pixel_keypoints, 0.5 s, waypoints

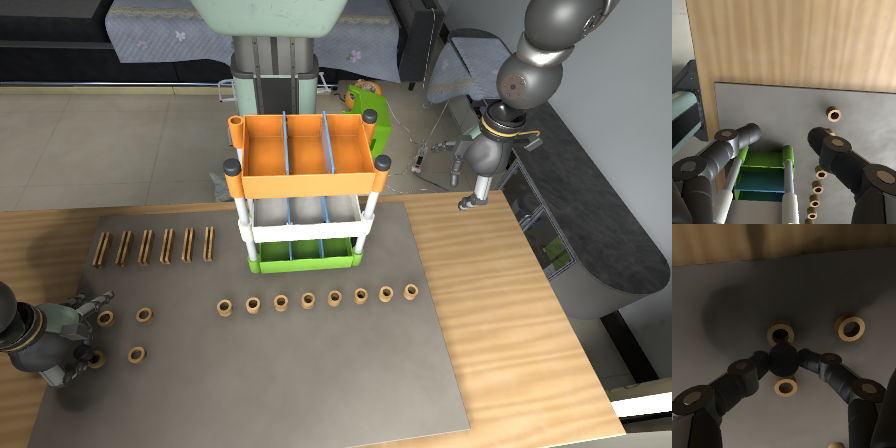R -428 216 572, -10 52 85, -11 -86 51, 19, tips 0 -19 144, 23 95 136, 0 17 146, -23 95 136. L 235 -63 642, -9 56 82, 11 83 -55, 38, tips 0 29 145, 23 -103 129, 0 -27 147, -23 -102 129. Base. Camera 1458, 9 -56 -82

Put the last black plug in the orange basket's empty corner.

R202570385252627413256605401t500509496i500489507m500485494r500490507 L651377500626465503617433498t500500500i500501500m500500500r500500500 B500500500
